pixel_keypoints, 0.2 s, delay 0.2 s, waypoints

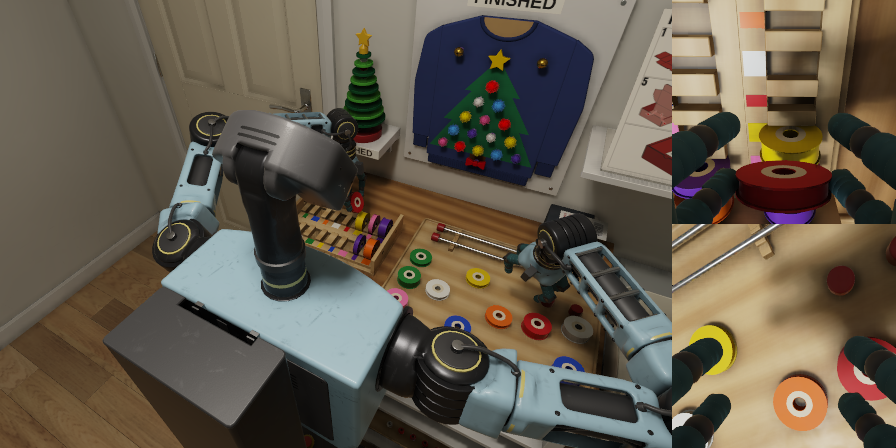R 419 117 866, 15 43 89, 57 70 -44, 66, tips 18 -41 131, 19 41 131, -19 41 131, -19 -40 131. L 37 -70 1113, 11 77 63, 48 -60 64, 47, tips 19 32 131, 19 -32 131, -19 -34 131, -19 34 131. Base. Camera 802, -4 -75 -66

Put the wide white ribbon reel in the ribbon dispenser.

R734577489718584485752635457t500500500i500499500r500501500 L503408520512451523499473520t500500500i500500500m500517497r500484497 B500500500
